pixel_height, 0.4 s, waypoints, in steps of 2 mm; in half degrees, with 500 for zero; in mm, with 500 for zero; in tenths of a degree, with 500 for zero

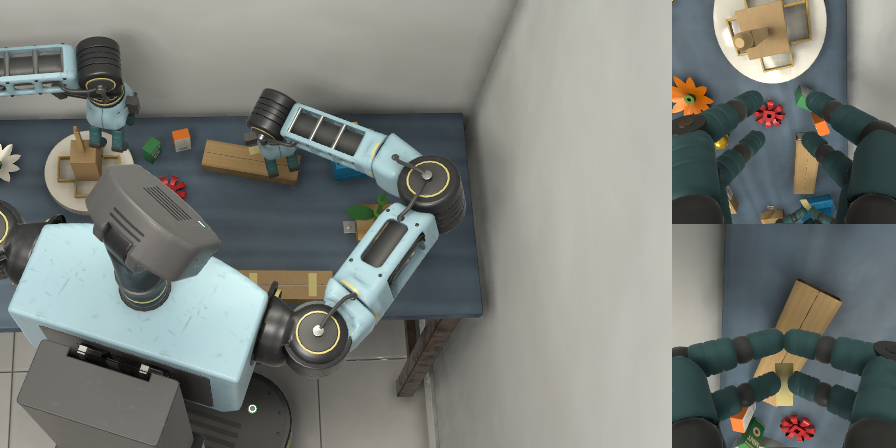R 21 1799 841, 4 98 22, 26 20 -95, 0, tips 19 -7 108, 19 7 107, -19 10 109, -19 -10 108. L -251 1716 824, 0 100 0, 16 0 99, 31, tips 19 24 131, 19 -23 131, -19 -24 131, -19 23 131. Base. Camera 2667, 7 93 36, 100 -7 0

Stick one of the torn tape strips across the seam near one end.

R249135432506428480501t500500499i500500500m500498499r500502499 L115129475t500500500i500500500m500500500r500500500 B500500500
